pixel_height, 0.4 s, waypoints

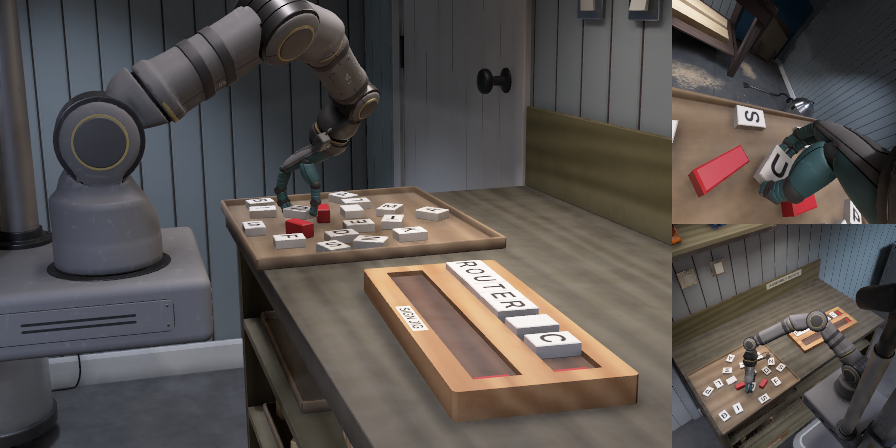R -69 329 1535, 0 100 0, -81 0 58, 42, tips 13 12 104, 18 66 105, 4 67 105. Base. Camera 369, -1 23 97, 100 3 0

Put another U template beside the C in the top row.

R313194073500524500486t501514498i500491499m500494499
